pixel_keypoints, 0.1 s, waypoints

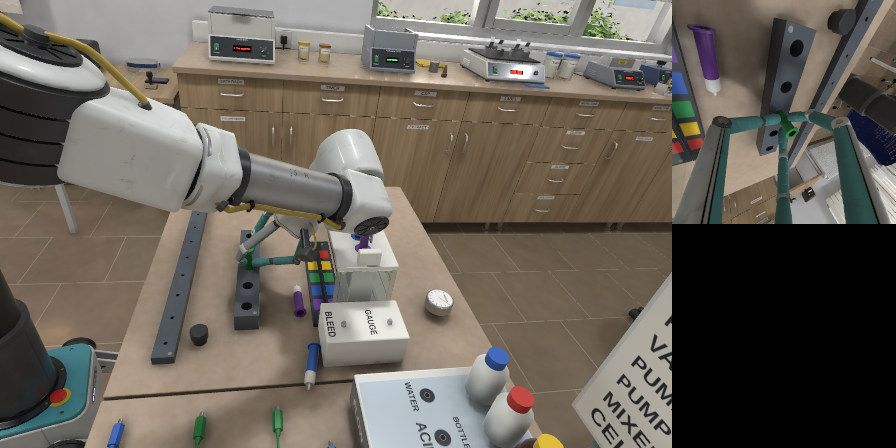R -158 62 723, -61 50 61, -75 -62 -24, 14, tips 0 -12 197, 13 5 199, -13 6 198. Base. Camera 526, 10 -83 -55

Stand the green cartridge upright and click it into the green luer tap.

R448501499421557500406541500t500499500i501500500m499500500 B500500500
